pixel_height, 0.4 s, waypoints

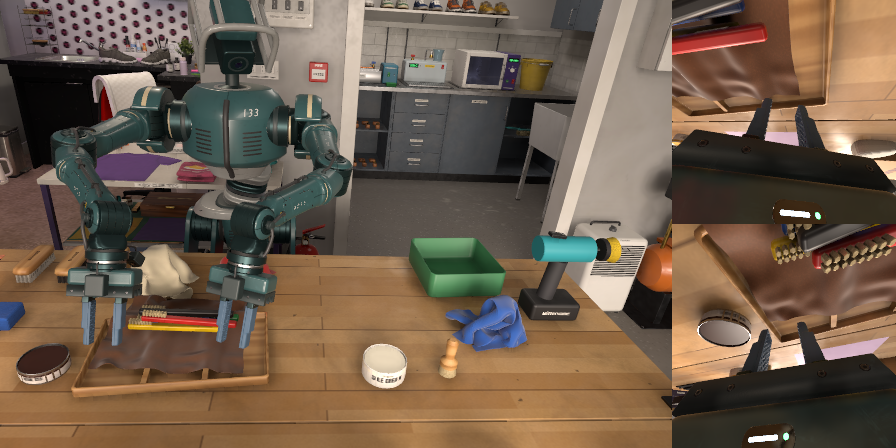R -379 546 646, 1 90 -44, 100 0 2, 38. L -152 537 650, -12 92 -37, 95 0 -31, 34. Base. Camera 604, 2 43 90, 100 -6 0

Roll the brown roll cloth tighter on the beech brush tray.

R102337057 L226352046490462501500 B500500500
